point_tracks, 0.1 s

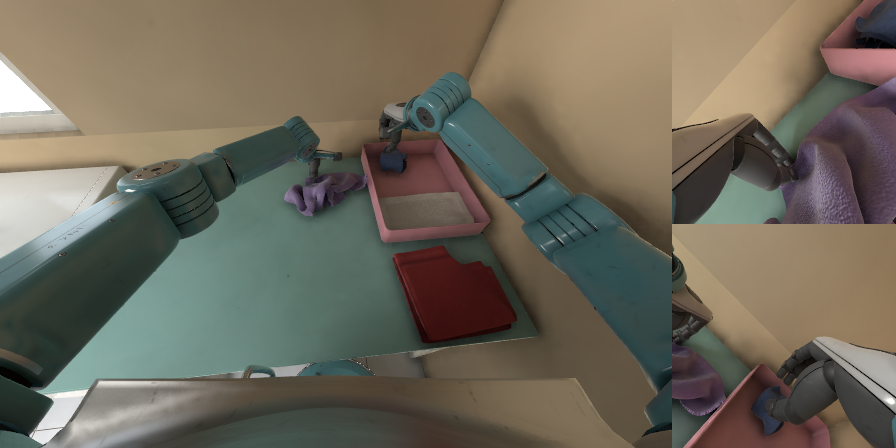R 135 -217 592, -4 39 92, -17 -91 38, 33, tips 15 23 124, 21 72 125, 4 71 125. L -68 -153 714, 0 62 79, 4 79 -62, 0, tips 13 -34 125, 17 -50 125, 5 -49 127. Base. Head 0 55. Camera 1333, 0 -57 -82
0: (399.8, 100.1, 0.482)
1: (388.7, 148.7, 0.582)
2: (383.4, 133.2, 0.602)
3: (0.015, 0.023, 0.124)
4: (0.021, 0.072, 0.125)
5: (0.004, 0.071, 0.125)
10: (310.3, 141.1, 0.620)
11: (313.7, 177.2, 0.708)
12: (313.8, 173.1, 0.721)
13: (0.013, -0.034, 0.125)
14: (0.017, -0.050, 0.125)
15: (0.005, -0.049, 0.127)
base: (0.000, 0.000, 0.000)
head: (0.000, 0.959)

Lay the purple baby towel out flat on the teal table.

0: (399.6, 100.1, 0.483)
1: (388.6, 148.7, 0.582)
2: (383.3, 133.1, 0.603)
3: (0.015, 0.022, 0.124)
10: (306.9, 139.9, 0.615)
11: (310.7, 176.5, 0.703)
12: (310.9, 172.3, 0.715)
13: (0.017, -0.057, 0.116)
14: (0.019, -0.037, 0.119)
15: (0.005, -0.039, 0.122)
